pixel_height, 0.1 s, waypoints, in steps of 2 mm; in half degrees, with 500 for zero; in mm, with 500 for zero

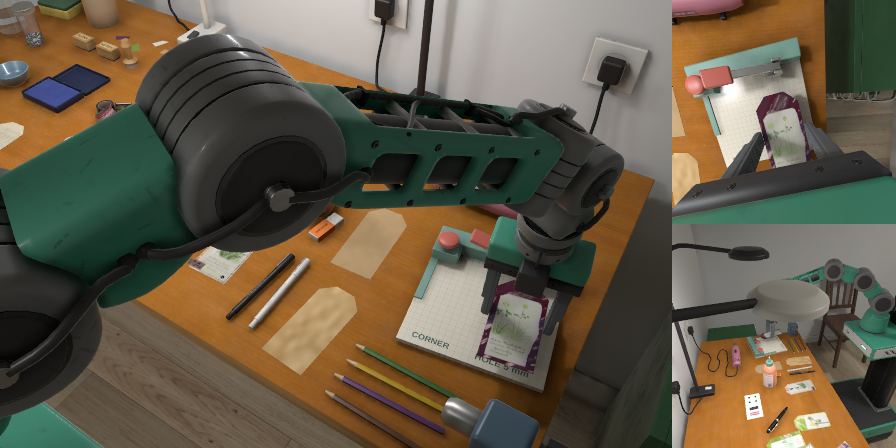R 227 650 469, 2 100 6, 91 1 -41, 69. Camera 1467, -1 72 70, 100 2 0

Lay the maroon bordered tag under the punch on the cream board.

R519319397500500499497
